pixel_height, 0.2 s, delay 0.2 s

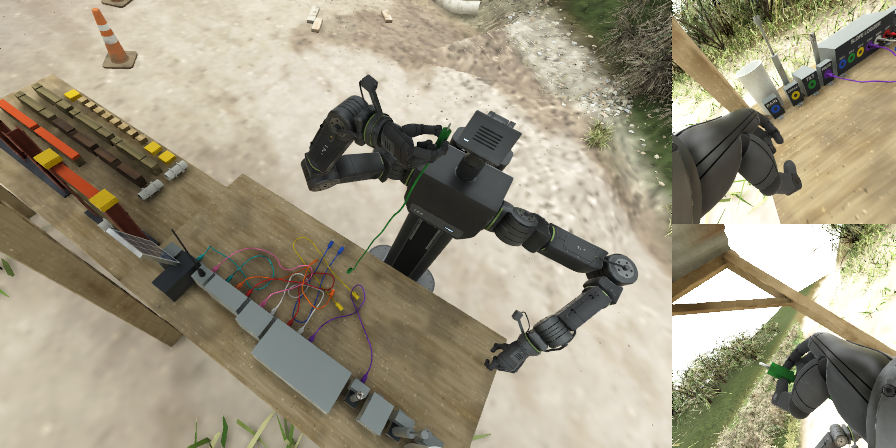R 226 370 405, 96 -26 -6, -6 0 -100, 2, tips 13 29 89, 15 49 91, 5 38 53, -8 35 48, -18 34 43. L 564 1009 169, -20 97 16, 63 0 78, 15, tips 14 -20 90, 14 -59 91, 5 -36 62, -8 -34 55, -18 -33 50. Base. Camera 1182, 8 85 52, 100 -9 0

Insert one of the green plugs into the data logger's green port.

R448140812500500500498t504522485i505478483m500500500r500501499l500501499 L487355173500500500501t500500500m500500500r500500499l500500500 B543527580
